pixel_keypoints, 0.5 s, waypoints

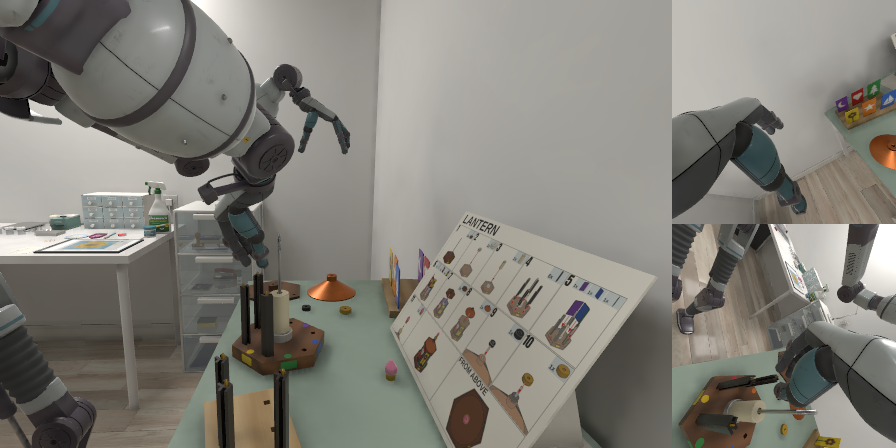R -153 61 686, 24 86 45, -70 -17 70, 17, tips 22 39 153, 34 76 154, 10 77 155. L -42 -252 1203, -2 98 18, -100 0 -7, 119, tips 21 14 152, 30 -130 154, 6 -130 154. Base. Camera 371, 2 -98 -18

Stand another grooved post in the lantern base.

R376464402410565361410555382t500499500i500500500m500500500 L487330500466385500507386500 B500500500
